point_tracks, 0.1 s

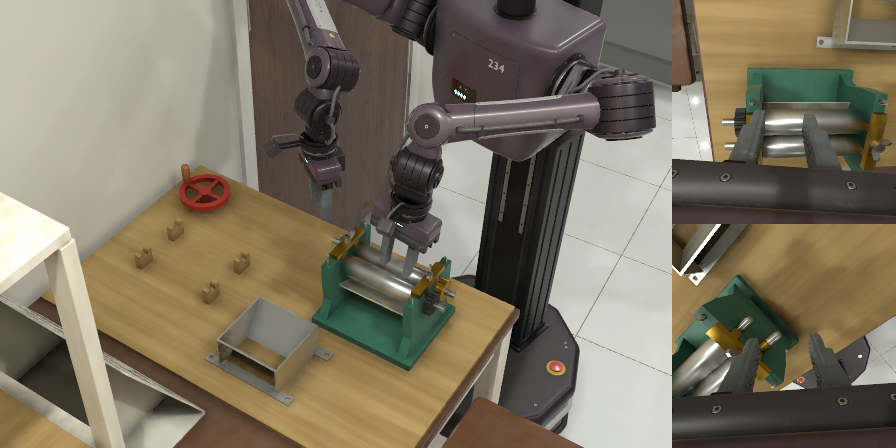R -28 -35 1838, 2 79 61, -33 -57 75, 46. L 105 69 1692, -12 75 65, -80 -46 39, 35. Base. Camera 1432, 0 -74 -67
0: (318.2, 150.8, 1.765)
1: (325.7, 214.1, 1.814)
2: (314.4, 194.5, 1.863)
10: (407.5, 210.4, 1.615)
11: (382.8, 255.4, 1.703)
12: (408.8, 270.7, 1.682)
base: (0.000, 0.000, 0.000)

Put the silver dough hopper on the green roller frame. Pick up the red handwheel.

0: (299.3, 145.1, 1.804)
1: (311.3, 207.5, 1.848)
2: (295.8, 191.4, 1.896)
10: (383.0, 217.4, 1.617)
11: (356.9, 267.4, 1.693)
12: (379.9, 279.8, 1.677)
